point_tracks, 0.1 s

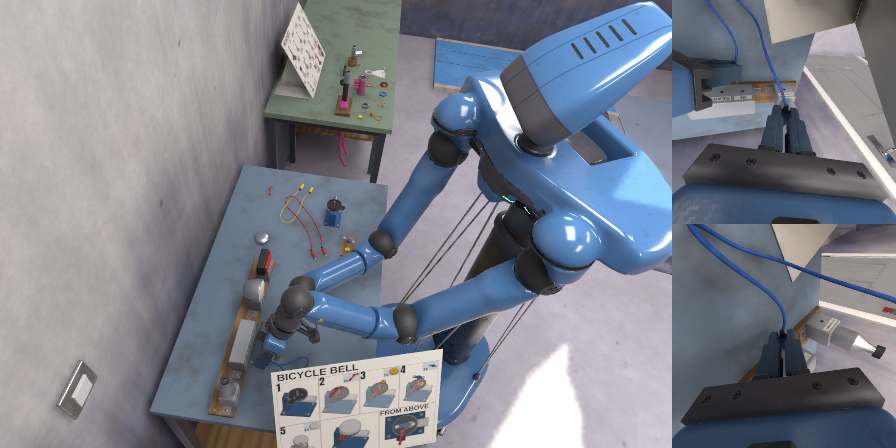R -197 380 1268, -46 88 10, -4 9 -100, 10. L -189 348 1129, -44 76 48, -9 50 -86, 10. Base. Camera 1281, 7 -63 -77
0: (284.7, 319.7, 1.256)
1: (267.0, 354.0, 1.283)
2: (264.9, 358.1, 1.253)
10: (278.7, 329.8, 1.071)
11: (259.3, 364.6, 1.116)
12: (262.2, 355.5, 1.142)
base: (0.000, 0.000, 0.000)

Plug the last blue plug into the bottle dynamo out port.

0: (279.8, 321.7, 1.253)
1: (261.7, 356.7, 1.274)
2: (260.3, 359.5, 1.254)
10: (278.7, 329.6, 1.071)
11: (259.8, 362.8, 1.121)
12: (261.7, 356.8, 1.138)
